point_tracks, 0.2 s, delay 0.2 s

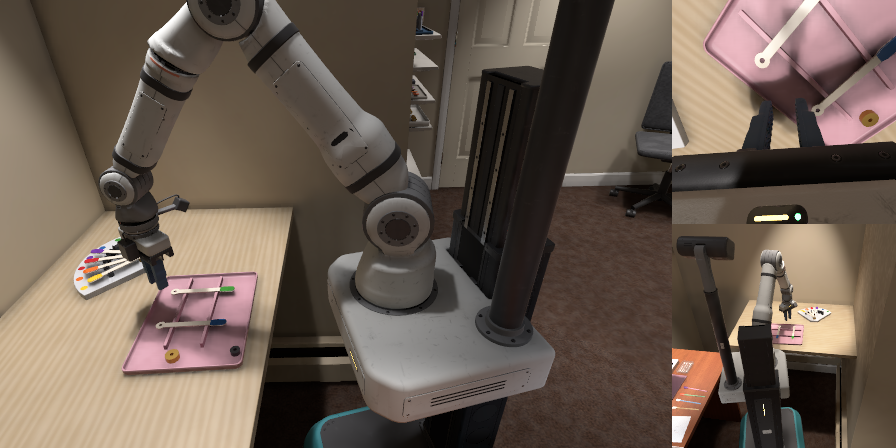R -370 116 849, 2 86 52, 78 31 -55, 23. Base. Camera 615, -2 -86 -51
0: (141.3, 229.8, 0.787)
1: (151.2, 274.9, 0.861)
2: (162.3, 282.9, 0.837)
base: (0.000, 0.000, 0.000)

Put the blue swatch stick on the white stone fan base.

0: (157.1, 250.4, 0.748)
1: (173.5, 293.4, 0.828)
2: (171.2, 307.6, 0.792)
